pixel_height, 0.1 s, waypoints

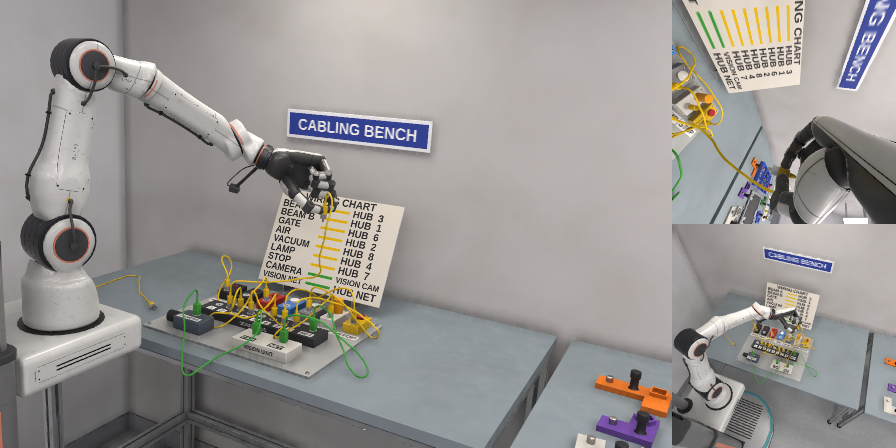R -2 331 1570, 60 53 -60, 71 0 71, 0, tips 26 51 154, 27 80 156, 9 64 88, -15 61 79, -31 60 72. Base. Camera 671, 1 22 97, 100 -6 0

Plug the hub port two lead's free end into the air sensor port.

R326211340500500500500t503510495i501492496m500500499r500501498l501500499 B500500500
